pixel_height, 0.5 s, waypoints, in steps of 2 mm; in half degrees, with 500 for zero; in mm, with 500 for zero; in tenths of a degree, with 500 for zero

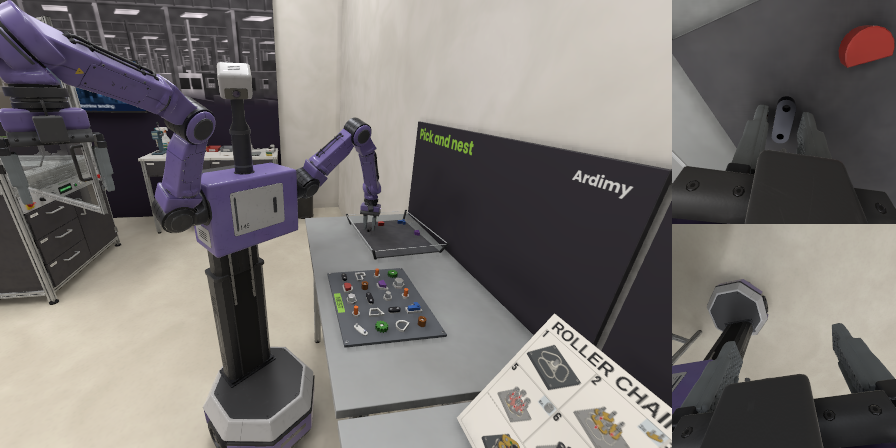R -434 146 480, 0 100 0, -71 0 -70, 94. L 179 613 1419, 0 100 0, 95 0 -30, 32. Base. Camera 1515, 1 39 92, 100 -1 0

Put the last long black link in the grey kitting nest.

R068189684500500500500 L368226451500500500468 B500500500
